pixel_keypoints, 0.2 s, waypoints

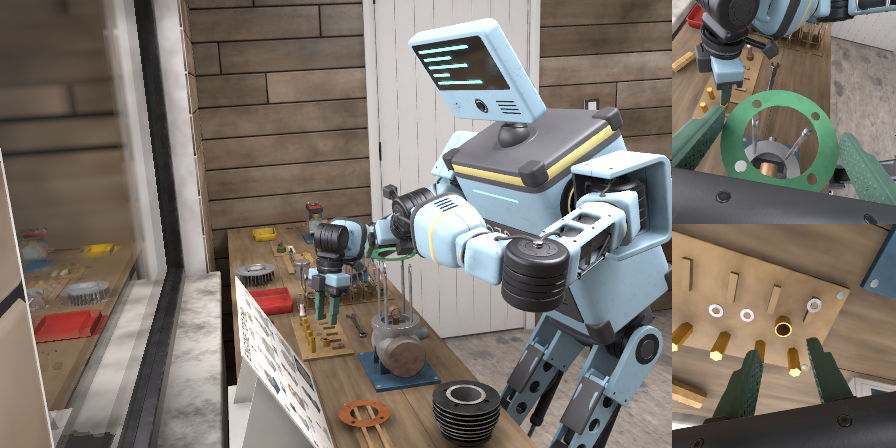R -25 240 1574, -7 99 12, 66 13 -74, 42. L 128 59 1390, -13 43 90, 98 -8 18, 104. Base. Camera 672, -6 -97 -23

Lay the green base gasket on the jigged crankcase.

R492570500482634500497642500 L567505500579535499530541500 B500500500
